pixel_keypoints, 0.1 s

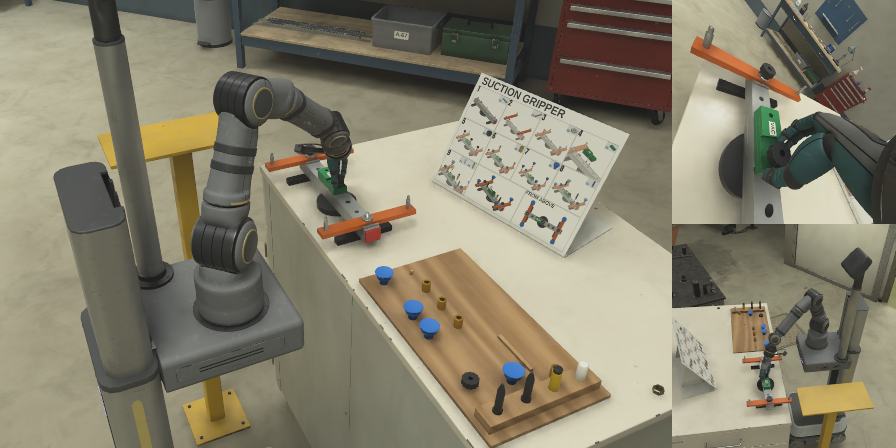R 4 -108 1731, -1 83 56, 25 -54 80, 36, tips 13 15 104, 20 63 105, 6 63 105. Base. Camera 1885, 1 -82 -57

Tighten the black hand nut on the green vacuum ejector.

R501364499504438502498423498t500500500i500500500m500500500 B500500500
